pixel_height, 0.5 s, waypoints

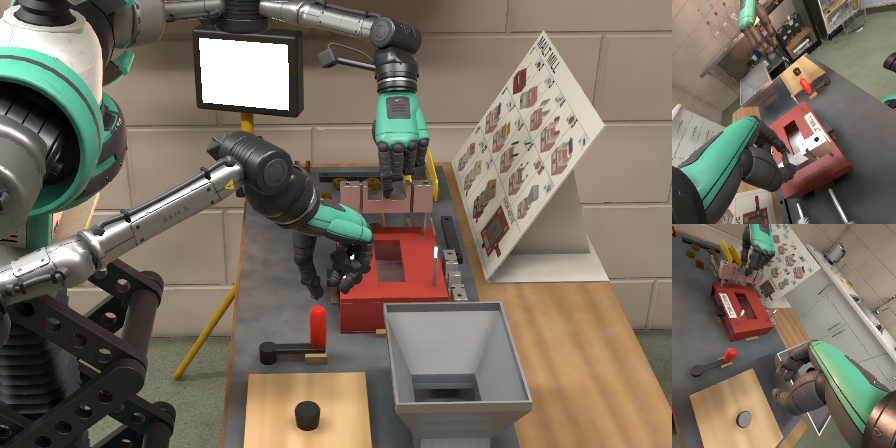R -7 655 1029, 0 100 0, 80 0 60, 18, tips 15 31 124, 23 63 125, 6 64 125, -10 40 66, -21 39 60. L 77 698 1370, -1 100 0, -4 0 100, 5, tips 15 -32 124, 16 -59 126, 6 -45 63, -10 -42 56, -22 -42 51. Base. Camera 858, 0 49 87, 100 0 0

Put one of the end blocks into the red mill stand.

R327283203500499500501t500501500m501500500r500500500l499500500 L386187156500501500495t502482494i503518494m500501501r500500500l500500500 B500500500
